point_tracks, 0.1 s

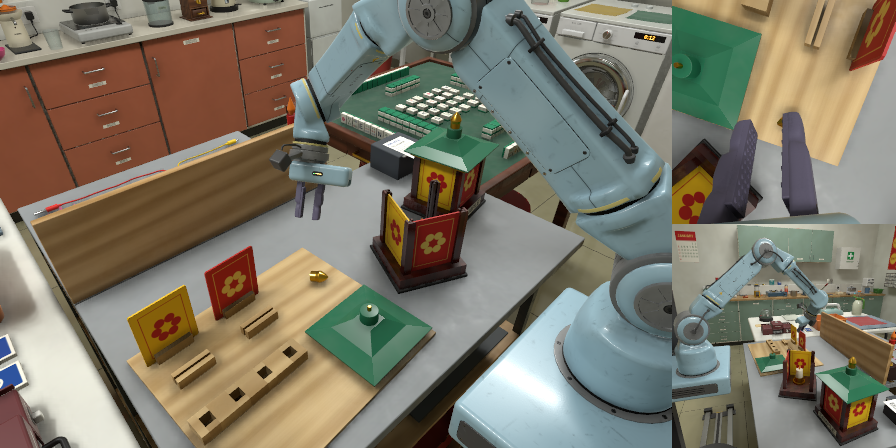R -59 -23 806, -13 98 13, -97 -15 21, 20. Base. Camera 665, -2 -80 -60
0: (309.7, 142.3, 0.791)
1: (312.4, 211.6, 0.802)
2: (291.1, 208.3, 0.811)
base: (0.000, 0.000, 0.000)

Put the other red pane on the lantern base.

0: (289.1, 147.8, 0.776)
1: (285.8, 218.2, 0.788)
2: (265.9, 212.6, 0.801)
